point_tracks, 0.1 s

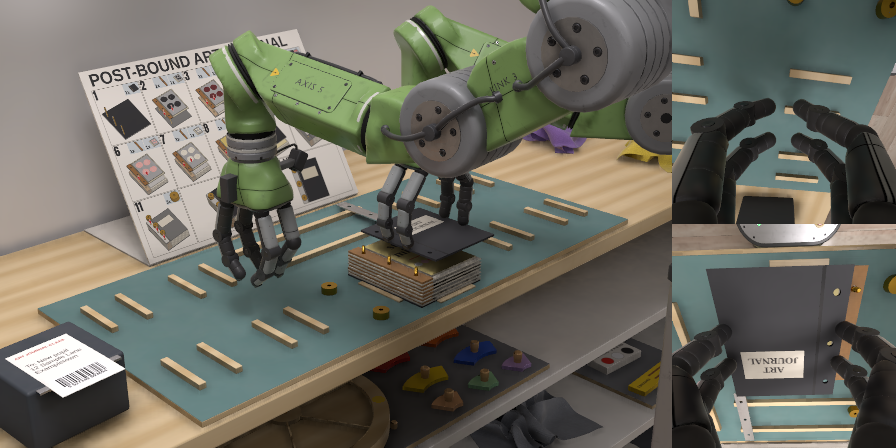R 125 -1 1415, 2 92 38, -74 27 -62, 94, tips 18 -55 147, 18 55 146, -18 55 147, -18 -57 146. L -97 55 1289, 2 92 39, 74 24 -62, 15, tips 18 15 146, 18 -16 147, -18 -15 147, -18 15 146. Base. Camera 626, -2 -92 -38
0: (426.5, 139.6, 1.369)
1: (453.0, 211.7, 1.450)
2: (396.3, 234.1, 1.379)
3: (0.018, -0.055, 0.147)
4: (0.018, 0.055, 0.146)
5: (-0.018, 0.055, 0.147)
6: (-0.018, -0.057, 0.146)
10: (252.7, 177.2, 1.242)
11: (267.4, 270.7, 1.278)
12: (248.1, 263.1, 1.300)
13: (0.018, 0.015, 0.146)
14: (0.018, -0.016, 0.147)
15: (-0.018, -0.015, 0.147)
16: (-0.018, 0.015, 0.146)
base: (0.000, 0.000, 0.000)

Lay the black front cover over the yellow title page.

0: (424.9, 139.9, 1.367)
1: (448.0, 213.6, 1.443)
2: (398.6, 233.0, 1.382)
3: (0.018, -0.039, 0.147)
4: (0.018, 0.025, 0.145)
5: (-0.018, 0.026, 0.145)
6: (-0.018, -0.025, 0.145)
10: (252.8, 177.2, 1.242)
11: (267.5, 270.8, 1.277)
12: (248.0, 263.1, 1.299)
13: (0.018, 0.016, 0.146)
15: (-0.018, -0.016, 0.147)
16: (-0.018, 0.016, 0.146)
